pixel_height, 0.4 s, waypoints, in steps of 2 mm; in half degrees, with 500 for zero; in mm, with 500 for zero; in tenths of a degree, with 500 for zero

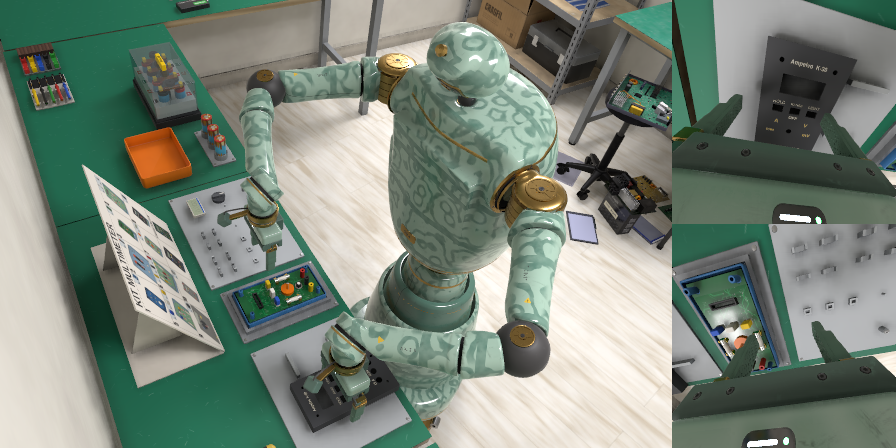R -89 1065 876, 0 100 0, -48 0 88, 75. L 96 1098 549, 0 100 0, -48 0 88, 110. Base. Camera 1953, 6 73 68, 100 -8 0

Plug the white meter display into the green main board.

R224217443500500500500 L340390427500500500500 B500500500
